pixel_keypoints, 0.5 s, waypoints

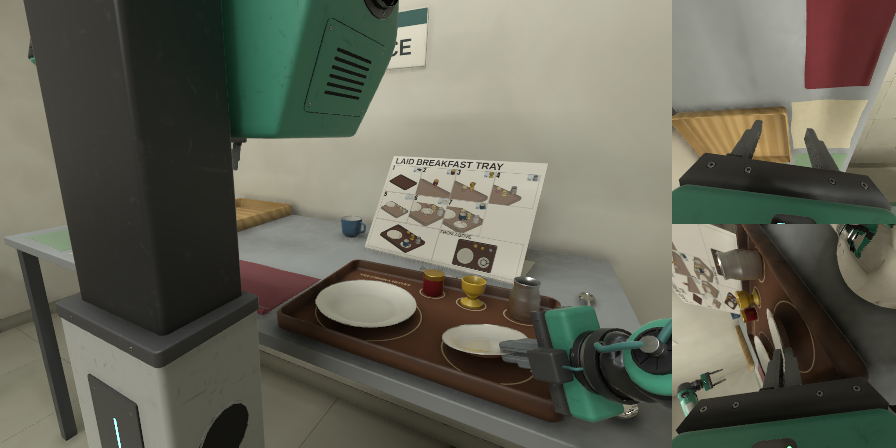R 242 175 480, -25 25 94, 14 97 -22, 4. L -318 -162 984, -18 89 42, -71 17 -68, 62. Base. Camera 335, 0 -97 -25

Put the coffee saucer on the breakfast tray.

R754710505672681503675704505 L389349500
